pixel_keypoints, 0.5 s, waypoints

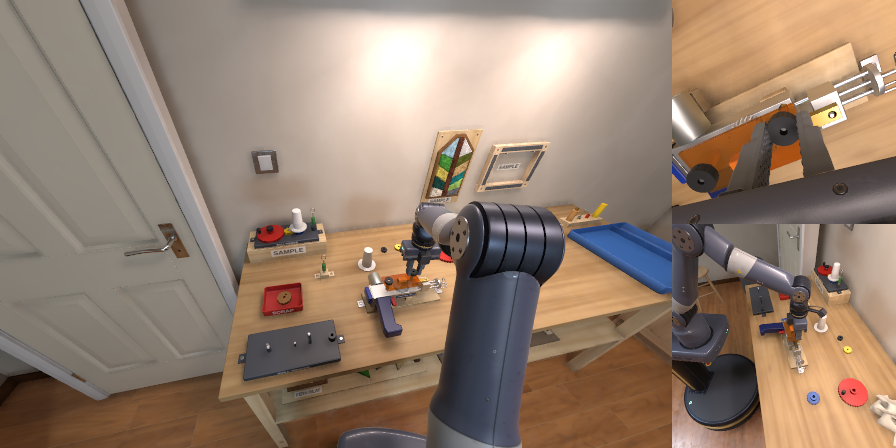R 259 156 746, 0 80 60, 100 -3 4, 24. Base. Camera 1501, 0 -81 -59

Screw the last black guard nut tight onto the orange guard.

R584529501570574487583564515
